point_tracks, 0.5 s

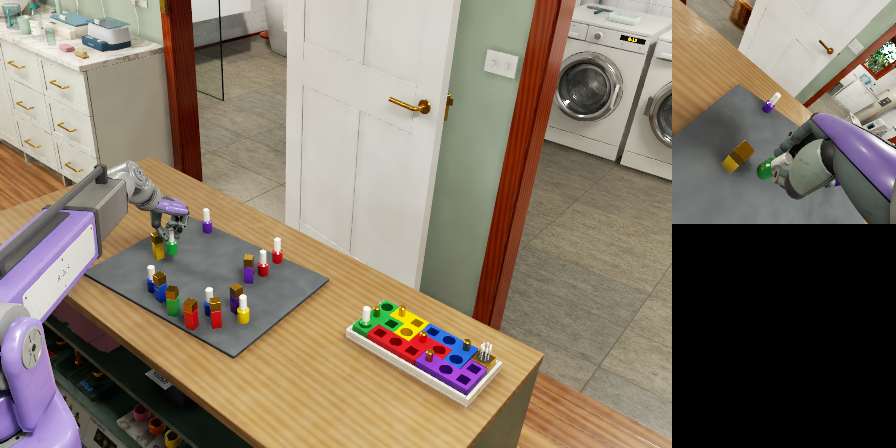R -411 26 1621, -5 85 52, 66 -36 66, 9, tips 16 36 121, 24 61 122, 6 59 122, -8 30 72, -17 30 62. Base. Camera 982, 5 -85 -52
0: (165.4, 191.1, 1.559)
1: (164.7, 235.7, 1.612)
2: (174.3, 231.4, 1.631)
3: (0.016, 0.036, 0.121)
4: (0.024, 0.061, 0.122)
5: (0.006, 0.059, 0.122)
6: (-0.008, 0.030, 0.072)
7: (-0.017, 0.030, 0.062)
base: (0.000, 0.000, 0.000)

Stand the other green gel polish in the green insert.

0: (202.9, 178.8, 1.506)
1: (202.3, 224.7, 1.562)
2: (208.9, 221.7, 1.575)
3: (0.016, 0.048, 0.117)
4: (0.023, 0.055, 0.121)
5: (0.006, 0.052, 0.120)
6: (-0.008, 0.028, 0.065)
7: (-0.016, 0.031, 0.058)
